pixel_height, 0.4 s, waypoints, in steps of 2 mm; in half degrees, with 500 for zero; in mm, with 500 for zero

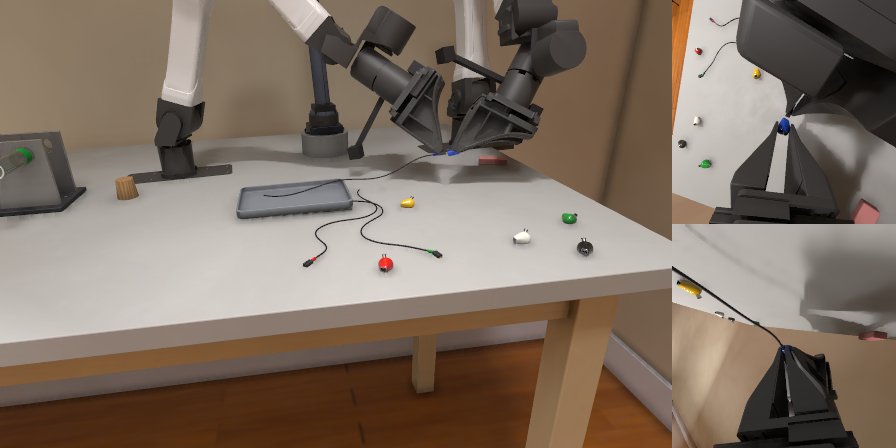R 155 185 722, 73 49 -47, 33 36 88, 5. L 188 182 716, -50 79 -35, -1 40 91, 16. Camera 1047, -2 40 92, 100 4 0

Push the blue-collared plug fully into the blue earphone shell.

R435147430500500500495 L456145432500503506491
